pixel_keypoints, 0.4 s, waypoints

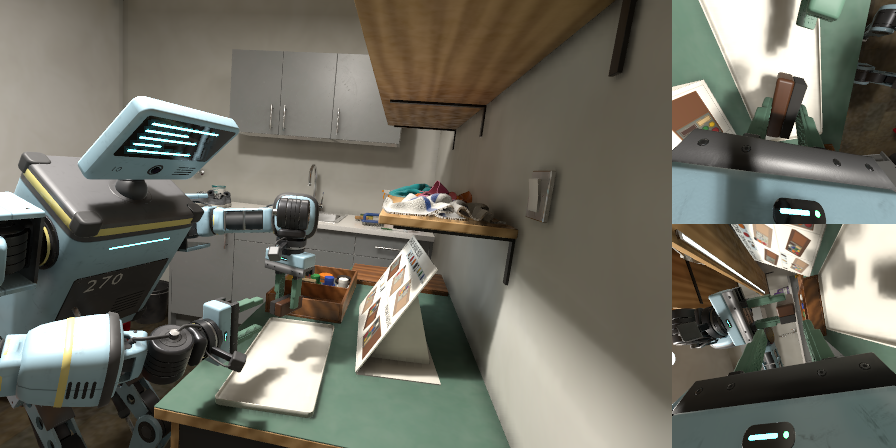R -171 194 777, 50 -9 86, -8 98 15, 51. L -116 181 865, -10 98 16, -86 -16 48, 33. Base. Camera 1259, 9 -98 -15

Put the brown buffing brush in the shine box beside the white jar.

R406648594444602583442643581 L454539500447611491453614509
